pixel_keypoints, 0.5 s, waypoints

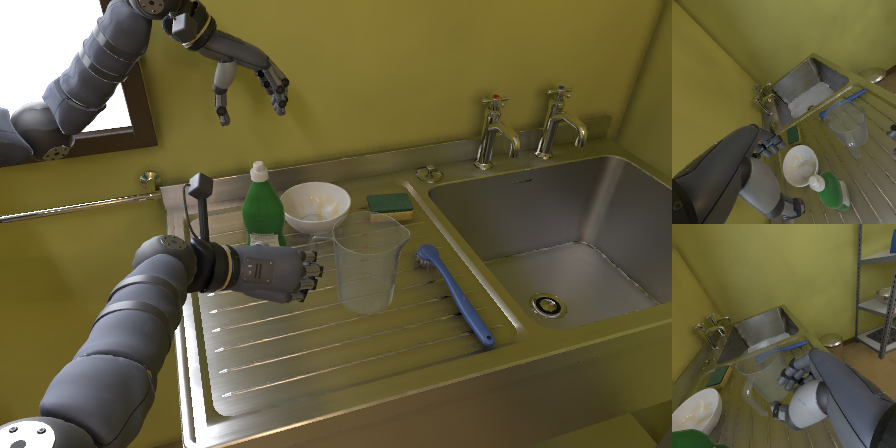R -64 51 787, 19 1 98, 97 14 -19, 22, tips 15 28 124, 21 65 125, 4 65 125, -13 66 122, -28 68 109. L -135 -182 833, 5 79 61, -92 27 -28, 76, tips 14 -1 124, 21 -92 126, 4 -92 125, -12 -93 122, -27 -91 109. Camera 669, 0 -80 -60

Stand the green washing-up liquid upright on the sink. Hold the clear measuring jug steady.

done
